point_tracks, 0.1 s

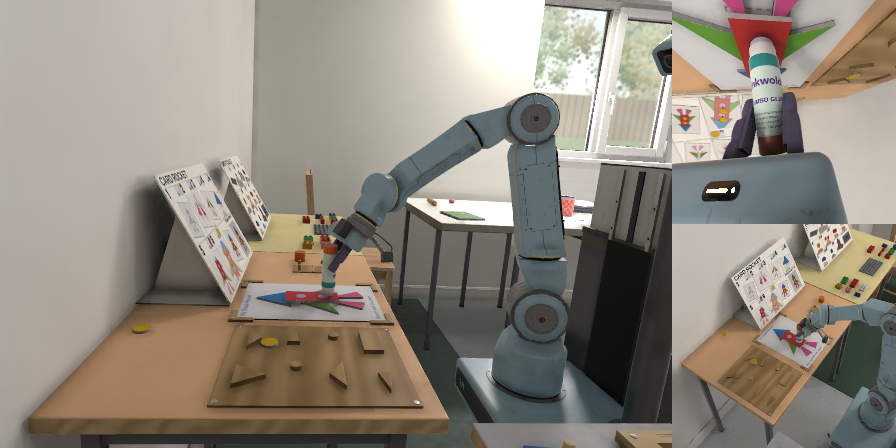R -7 89 927, -58 81 -7, 41 22 -89, 29. Base. Camera 349, 6 -98 -19
0: (364.1, 219.2, 0.935)
1: (327.3, 261.2, 0.949)
2: (336.5, 268.1, 0.906)
base: (0.000, 0.000, 0.000)

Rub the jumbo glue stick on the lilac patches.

0: (364.0, 220.6, 0.936)
1: (329.8, 264.5, 0.937)
2: (333.6, 267.4, 0.919)
